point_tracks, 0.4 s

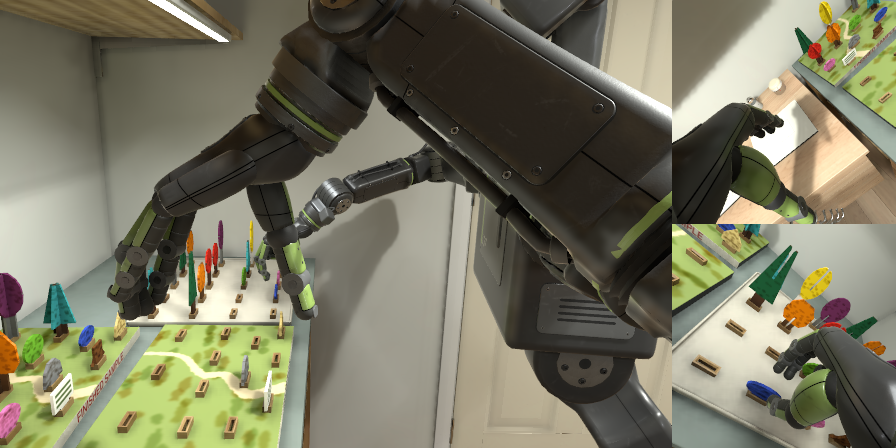R -135 115 1094, -16 96 22, -99 -14 -9, 26, tips 15 27 124, 24 67 126, 6 68 125, -10 40 66, -21 40 59. L -81 55 359, -2 97 24, 99 5 -12, 96, tips 15 12 123, 21 -106 124, 4 -106 125, -13 -107 122, -28 -104 102. Base. Camera 1282, 2 -97 -24
0: (282.5, 222.6, 1.068)
1: (285.4, 275.2, 1.096)
2: (265.2, 272.6, 1.092)
3: (0.015, 0.027, 0.124)
4: (0.024, 0.067, 0.126)
5: (0.006, 0.068, 0.125)
6: (-0.010, 0.040, 0.066)
7: (-0.021, 0.040, 0.059)
10: (219.8, 132.3, 0.331)
11: (302.5, 302.6, 0.352)
12: (151.0, 291.8, 0.366)
13: (0.015, 0.012, 0.123)
14: (0.021, -0.106, 0.124)
15: (0.004, -0.106, 0.125)
16: (-0.013, -0.107, 0.122)
17: (-0.028, -0.104, 0.102)
base: (0.000, 0.000, 0.000)

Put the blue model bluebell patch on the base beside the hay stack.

0: (282.4, 223.5, 1.067)
1: (285.4, 276.1, 1.096)
2: (264.9, 273.4, 1.091)
3: (0.015, 0.026, 0.125)
4: (0.024, 0.068, 0.126)
7: (-0.021, 0.040, 0.060)
10: (219.5, 132.5, 0.330)
11: (302.2, 302.9, 0.352)
12: (150.6, 292.0, 0.366)
